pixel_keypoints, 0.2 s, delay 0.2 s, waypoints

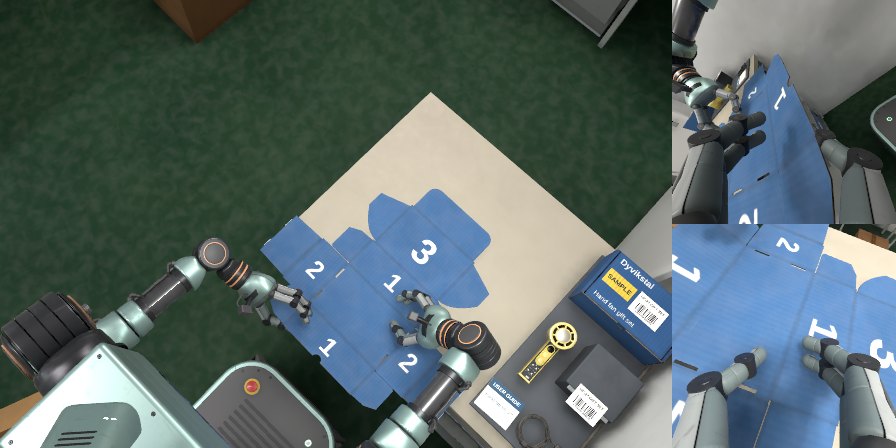R 141 196 1393, -54 -15 83, 39 -92 9, 39, tips 0 -28 145, 12 28 147, -12 28 147. L -85 209 1374, 75 62 24, -62 52 58, 41, tips 0 30 146, 12 -28 147, -12 -28 146. Base. Camera 2234, 0 -28 -96

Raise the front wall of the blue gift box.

R597656507557653508568613507t500497502i500500500m500500500 L421585486455644486471626491t500499500i500500500m500500500 B500500500
